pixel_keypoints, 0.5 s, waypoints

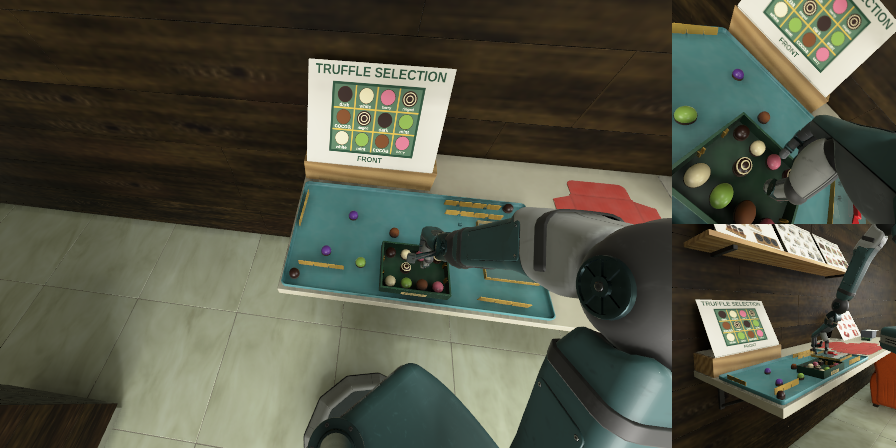R 237 88 771, -2 63 78, 12 -77 62, 22, tips 15 21 124, 15 72 126, 6 43 74. Base. Head 55 58. Camera 797, 0 -53 -85

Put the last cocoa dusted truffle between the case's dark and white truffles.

R567464619560508620559491611t500500500i500500500m500500500 B500500500 E499500
